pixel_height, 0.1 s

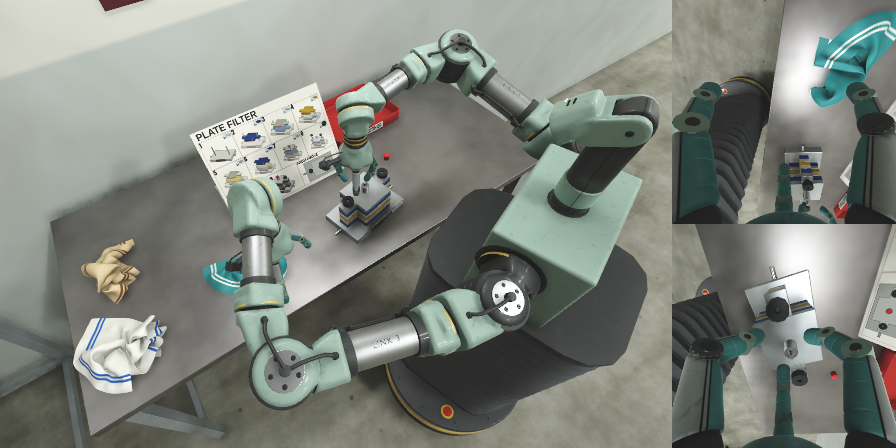R 19 731 646, 1 100 0, 1 0 100, 51, tips 0 -33 146, 29 17 146, -30 16 146. L -164 703 376, 0 100 0, -96 0 29, 142, tips 0 82 147, 71 -41 147, -71 -41 147. Base. Camera 913, -4 82 57, 100 5 0

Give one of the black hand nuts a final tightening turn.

R351185180500479501501t500500500i500500500m500500500 L279265210 B500500500
